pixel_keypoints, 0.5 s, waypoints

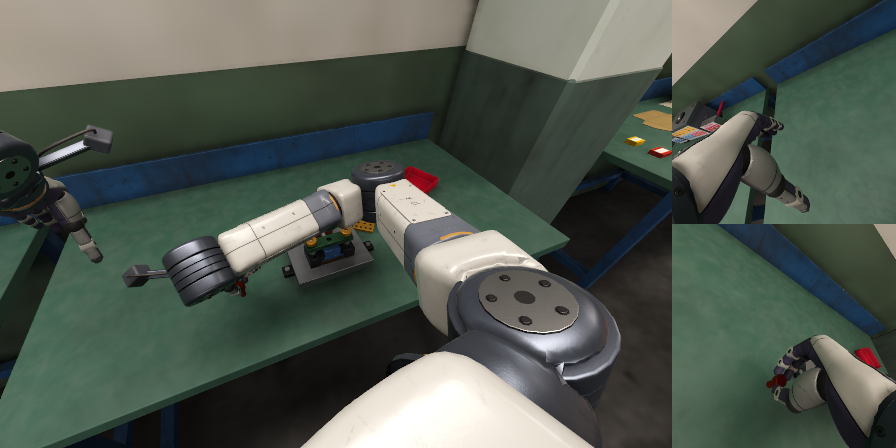R -201 125 572, 0 71 71, -9 -71 70, 12, tips 15 33 124, 24 59 125, 6 60 124, -10 42 56, -22 42 51. L -412 20 454, 0 73 68, 72 47 -51, 96, tips 15 12 123, 21 -106 124, 4 -106 125, -13 -107 122, -28 -104 102. Base. Head -46 43. Camera 578, 0 -73 -68

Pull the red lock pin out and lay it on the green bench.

R379571546395626547398613531t502515496i498493497m500493497r499500501l501499501 L195424500 B500500500
